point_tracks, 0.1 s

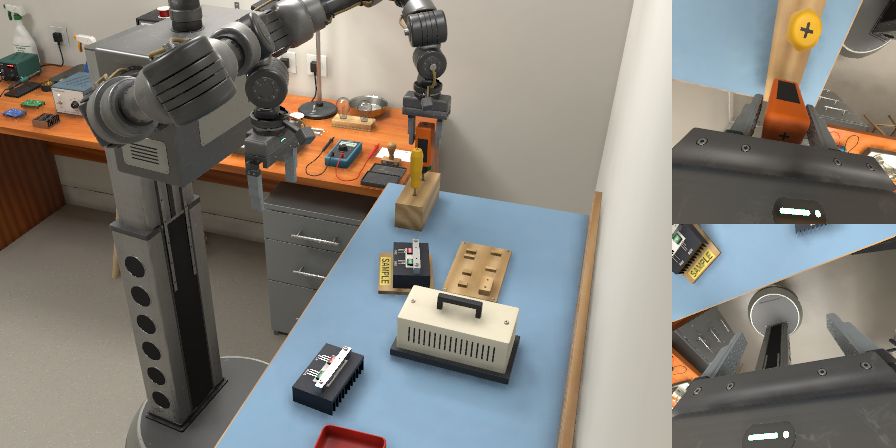R -114 -65 1317, 1 85 53, -45 47 -76, 110. L 224 -210 1785, 1 85 53, -94 -17 30, 56. Base. Camera 941, -1 -85 -52
0: (269.9, 128.9, 1.254)
1: (291.2, 173.5, 1.366)
2: (255.3, 204.1, 1.268)
10: (426.3, 94.9, 1.722)
11: (409.1, 137.8, 1.796)
12: (438.5, 141.9, 1.773)
base: (0.000, 0.000, 0.000)

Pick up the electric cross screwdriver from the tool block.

0: (269.6, 128.9, 1.254)
1: (291.0, 173.5, 1.366)
2: (255.1, 204.1, 1.268)
10: (425.9, 100.1, 1.729)
11: (408.8, 142.8, 1.803)
12: (438.2, 146.8, 1.780)
